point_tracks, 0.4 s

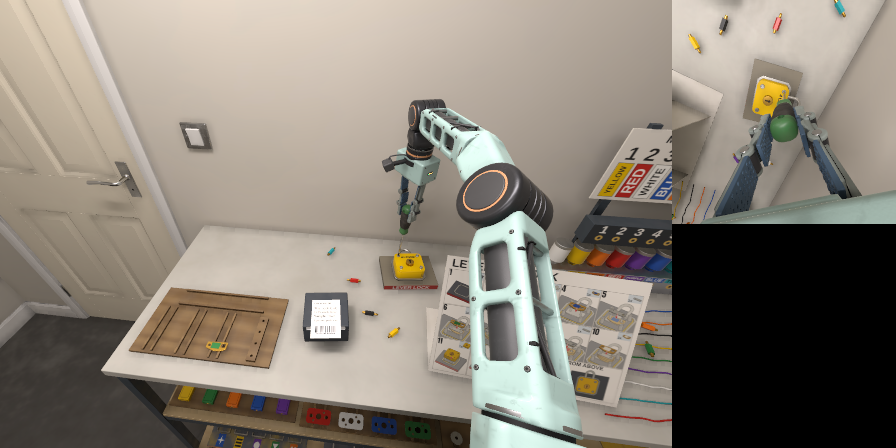R 204 -36 872, 0 75 66, -53 -56 64, 31. Base. Camera 773, 0 -77 -63
0: (413.5, 174.6, 0.793)
1: (412.5, 215.3, 0.856)
2: (400.5, 205.8, 0.888)
base: (0.000, 0.000, 0.000)

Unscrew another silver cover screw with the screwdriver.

0: (415.1, 166.7, 0.778)
1: (409.3, 206.0, 0.850)
2: (405.9, 201.8, 0.865)
